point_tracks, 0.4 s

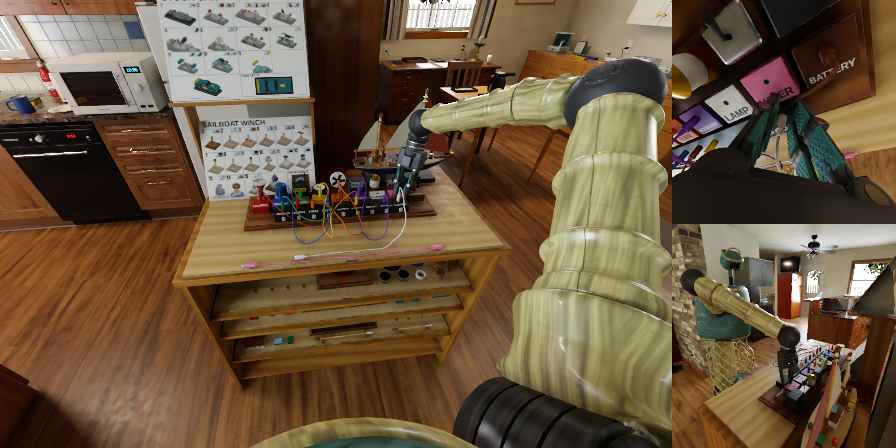R 236 -121 978, -17 87 47, 79 40 -46, 21. Base. Head -29 39. Camera 621, 0 -77 -64
0: (411.2, 156.0, 0.922)
1: (396.1, 187.1, 0.988)
2: (406.6, 191.1, 0.969)
base: (0.000, 0.000, 0.000)
head: (-0.514, 0.689)

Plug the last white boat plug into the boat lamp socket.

0: (413.3, 149.8, 0.913)
1: (398.1, 181.7, 0.978)
2: (408.2, 185.4, 0.960)
